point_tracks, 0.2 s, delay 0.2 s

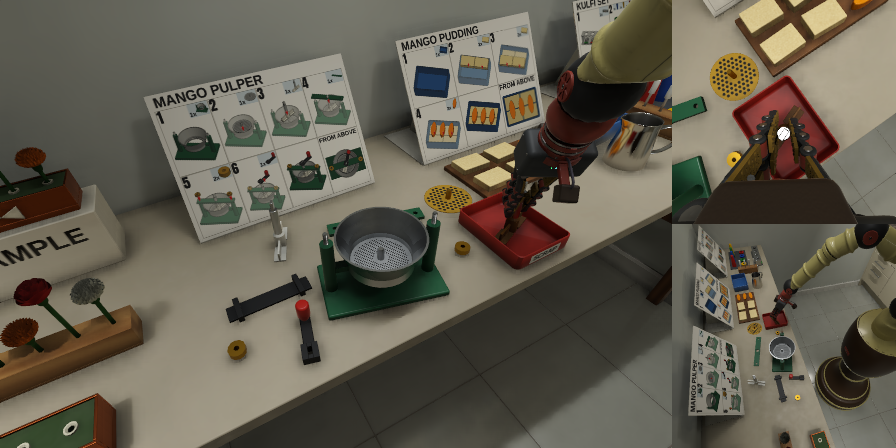R 335 -39 665, 10 44 89, 99 2 -12, 15. Base. Camera 506, -7 -75 -65
0: (543.6, 163.9, 0.558)
1: (506.7, 201.7, 0.667)
2: (526.5, 202.0, 0.663)
base: (0.000, 0.000, 0.000)

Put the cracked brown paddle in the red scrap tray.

0: (542.0, 169.4, 0.563)
1: (499.1, 205.7, 0.674)
2: (531.8, 206.2, 0.667)
